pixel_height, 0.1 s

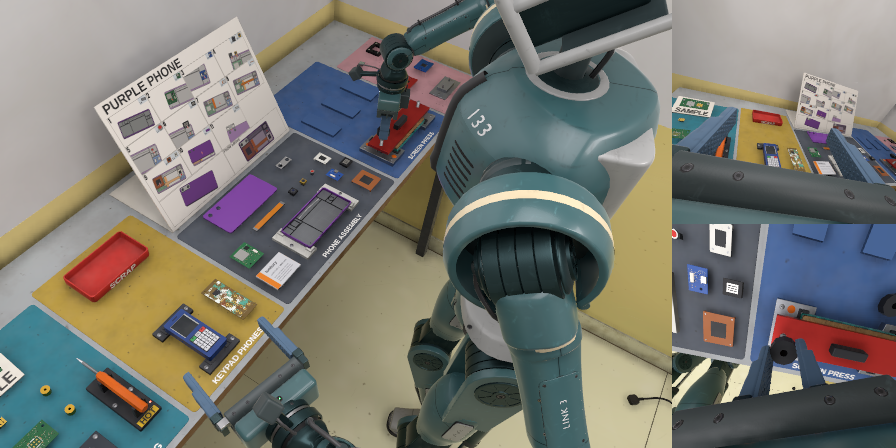R 170 914 1110, 0 100 -2, 13 2 99, 29. L -99 725 398, -66 7 75, 74 -12 66, 110. Base. Camera 993, 5 75 66, 100 -6 0

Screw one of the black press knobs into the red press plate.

R383130076500490500491 L229353268 B500500500
